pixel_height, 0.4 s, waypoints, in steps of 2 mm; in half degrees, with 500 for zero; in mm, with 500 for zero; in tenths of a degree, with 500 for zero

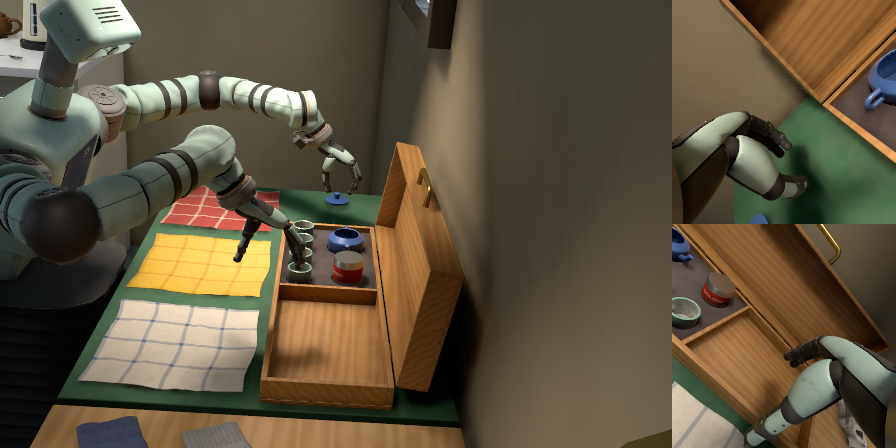R -70 549 1104, 0 100 0, 100 0 1, 81, tips 13 -10 103, 18 89 104, 3 90 105. L 53 603 1596, 0 100 -1, -100 0 -2, 34, tips 13 -16 104, 18 -63 105, 3 -63 105. Base. Camera 1483, 3 40 92, 100 -8 0

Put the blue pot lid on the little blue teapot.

R267258467 L338176427500497500502t500501500i500500500m500499500 B500500500
